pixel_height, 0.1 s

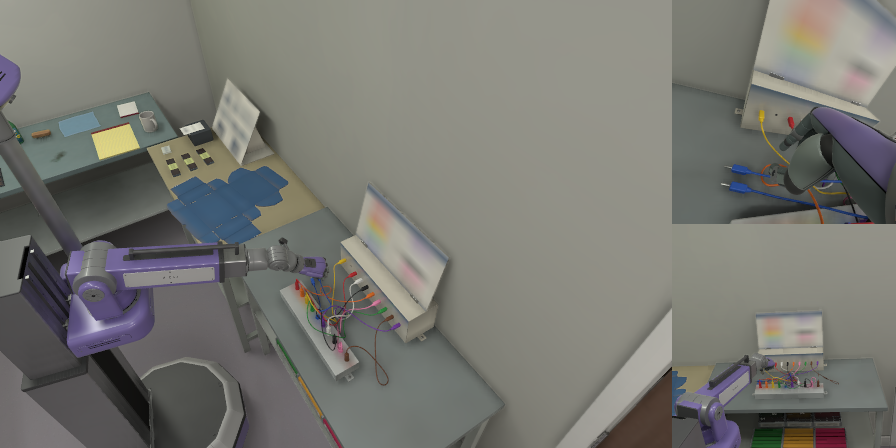R -98 1290 1066, 9 96 28, 99 -12 10, 8, tips 16 28 122, 15 67 123, 6 36 87, -9 32 78, -18 32 70. Base. Camera 1392, -2 70 71, 100 3 0

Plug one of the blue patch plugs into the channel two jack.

R319273068512500521501t500500500i500500500m500500500r500500499l501500501 B500500500
